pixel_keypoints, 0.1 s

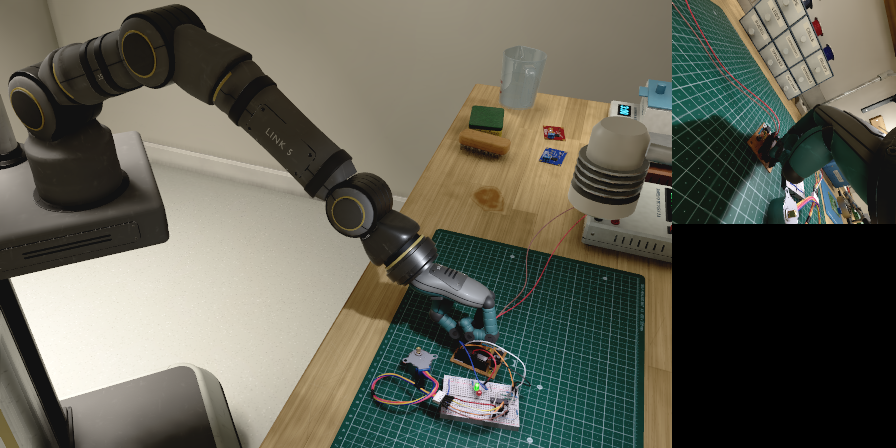R 161 146 722, 19 94 29, 88 -3 -48, 0, tips 18 36 68, 17 27 99, 5 37 63. Camera 559, 0 -82 -58

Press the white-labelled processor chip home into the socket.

R621557509626694509641697509t500501500i495512505m500500500
